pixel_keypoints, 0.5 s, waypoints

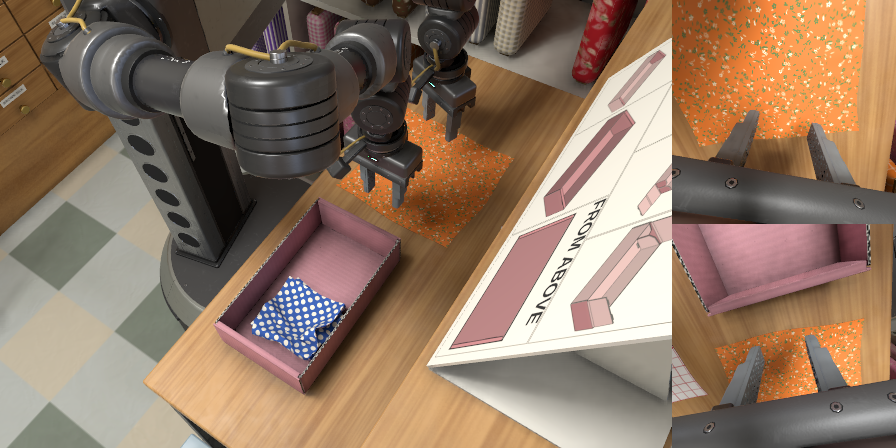R 76 -52 999, 8 56 83, -80 -46 39, 45. L 185 -179 1108, 8 56 83, -54 -67 51, 52. Base. Camera 887, -8 -56 -83

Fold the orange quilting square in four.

R554375527571461525539435524 L622262500600328495632351504 B500500500
